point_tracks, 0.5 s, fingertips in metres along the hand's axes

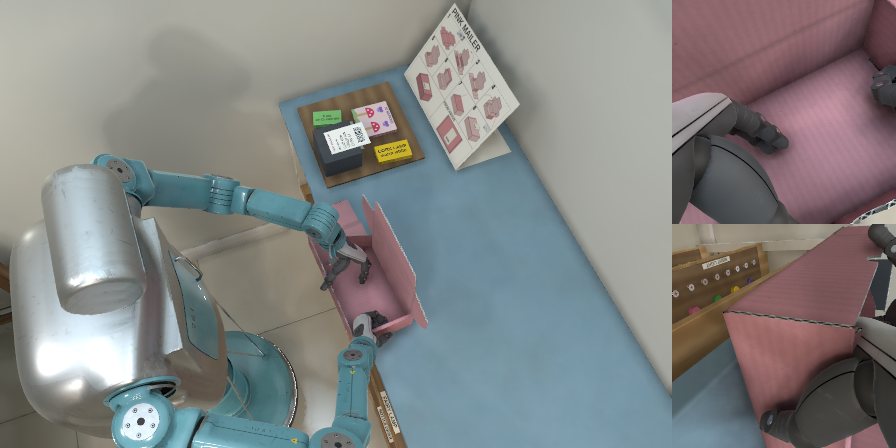R 122 264 1349, 69 16 71, -37 -77 53, 5, tips 14 37 124, 21 57 125, 4 57 124. L 25 146 1388, -19 81 55, -85 14 -50, 96, tips 16 16 122, 21 -96 126, 5 -102 125. Base. Camera 1354, -4 -44 -90
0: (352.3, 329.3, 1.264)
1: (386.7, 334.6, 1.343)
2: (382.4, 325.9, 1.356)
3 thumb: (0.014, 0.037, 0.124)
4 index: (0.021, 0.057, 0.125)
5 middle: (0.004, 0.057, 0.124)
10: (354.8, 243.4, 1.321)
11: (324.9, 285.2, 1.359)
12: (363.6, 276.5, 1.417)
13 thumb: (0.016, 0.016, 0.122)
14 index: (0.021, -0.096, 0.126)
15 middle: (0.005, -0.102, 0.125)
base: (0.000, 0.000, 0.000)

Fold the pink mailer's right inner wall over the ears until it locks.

0: (353.8, 334.5, 1.271)
1: (386.3, 335.2, 1.356)
2: (382.9, 327.9, 1.364)
3 thumb: (0.016, 0.045, 0.122)
4 index: (0.021, 0.054, 0.123)
5 middle: (0.004, 0.056, 0.124)
10: (355.3, 244.9, 1.330)
11: (327.2, 286.0, 1.369)
12: (361.9, 278.0, 1.423)
13 thumb: (0.015, 0.000, 0.126)
14 index: (0.021, -0.097, 0.127)
15 middle: (0.005, -0.101, 0.126)
